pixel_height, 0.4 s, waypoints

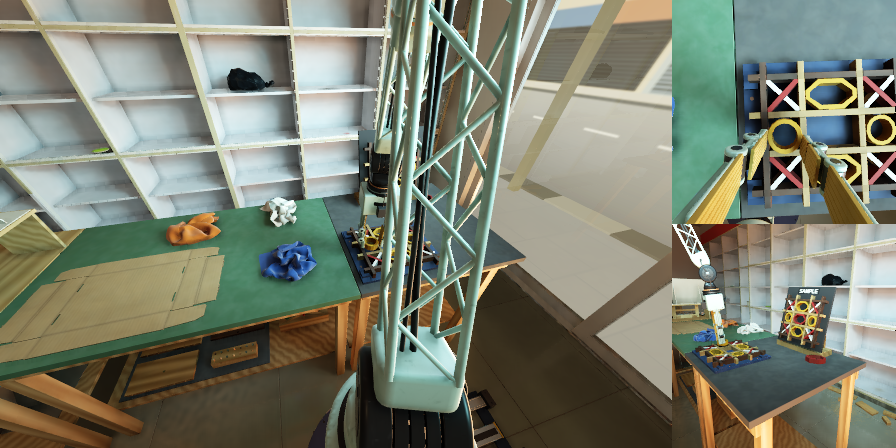R 138 573 644, -1 99 10, 100 0 7, 57. Base. Camera 651, 0 61 79, 100 0 0

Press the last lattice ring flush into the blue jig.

R371241068500500500490 B500500500
